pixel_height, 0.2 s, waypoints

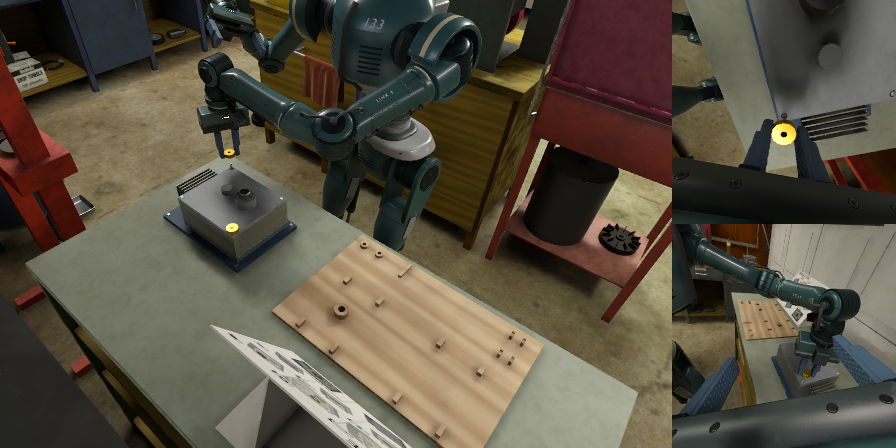R -223 454 1121, 41 25 -87, -77 -41 -48, 110. L -245 644 937, 0 100 -1, -91 0 -41, 26. Base. Camera 800, 2 69 73, 100 -3 0

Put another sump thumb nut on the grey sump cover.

R240044347 L229155144500498500496 B500500500
